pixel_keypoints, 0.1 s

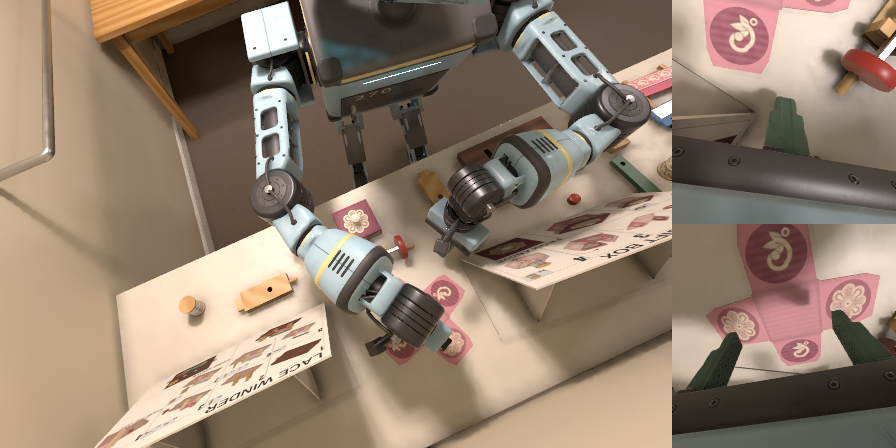R 170 195 705, 29 30 91, -69 -59 41, 96. L 236 58 775, 0 55 83, -66 -63 42, 0. Base. Camera 798, -15 -43 -89

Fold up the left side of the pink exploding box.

R579639503608676503562614503 L622492500601531502611543498 B500500500
